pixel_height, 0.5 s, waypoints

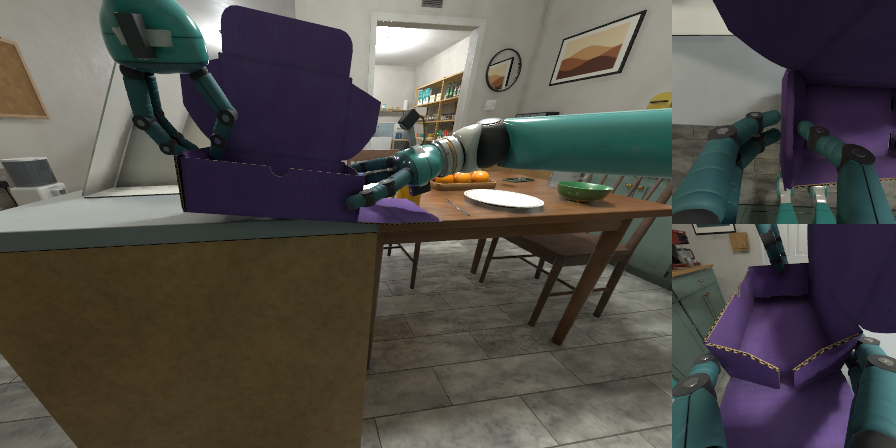R 17 84 350, -95 28 -12, -13 0 99, 126, tips 0 -74 145, 12 76 145, -12 75 146. L -188 21 319, -5 95 32, 99 0 13, 18, tips 0 24 145, 12 -12 146, -12 -11 147. Base. Camera 252, 0 38 92, 100 0 0

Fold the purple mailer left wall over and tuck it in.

R347190164500500500492t500506502i500501499m500495502 L201153223500500500494t500500500i500507500m500506500 B500500500
